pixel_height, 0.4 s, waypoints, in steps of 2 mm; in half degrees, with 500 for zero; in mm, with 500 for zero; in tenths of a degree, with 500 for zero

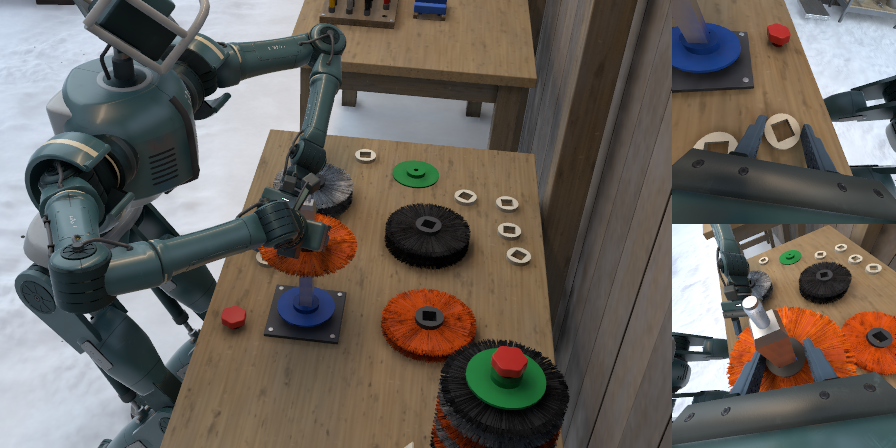R -19 985 1225, 23 67 71, 95 1 -32, 52. L -99 1159 1391, -36 66 -66, -89 -2 46, 49. Base. Camera 1932, 2 62 79, 100 -3 0

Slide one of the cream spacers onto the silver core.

R306277423500500500490 L268249387500500500489 B500500500
